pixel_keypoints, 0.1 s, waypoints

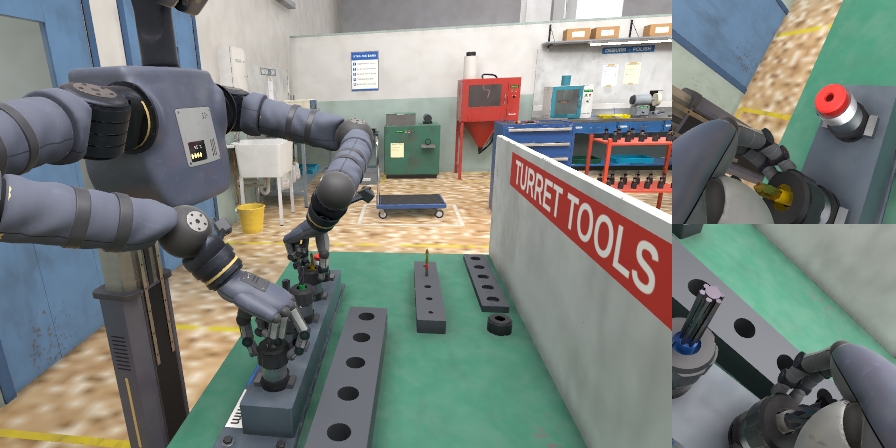R -96 190 669, 4 96 29, 100 -2 -7, 42, tips 15 17 124, 25 74 125, 7 76 125, -10 42 56, -22 42 51. L -52 103 951, 3 96 28, 66 19 -72, 43, tips 16 -17 124, 24 -74 125, 6 -75 125, -10 -43 56, -22 -42 51. Base. Camera 494, -4 -96 -29

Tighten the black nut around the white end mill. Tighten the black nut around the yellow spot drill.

R431576499422683500453684498t502521496i498491498m500490498r500499501l500500500 L473490499477574500473563499t500479496i499510498m500510497r500500500l500500500 B500500500
